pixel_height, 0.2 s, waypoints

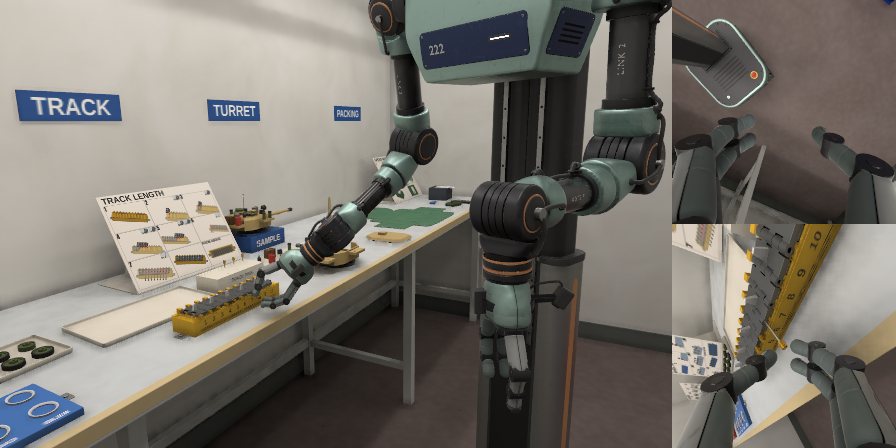R -187 392 1093, -76 64 1, 64 76 8, 14, tips 0 -16 146, 12 15 147, -12 14 147. L 218 338 585, 4 100 2, -6 2 -100, 62, tips 0 40 146, 12 -39 147, -12 -39 147. Base. Camera 441, 0 20 98, 100 3 0

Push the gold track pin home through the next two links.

R263296052525479500501t500500500i500501500m500500500 L504381102500500500499t500500500i500501500m500500500 B500500500
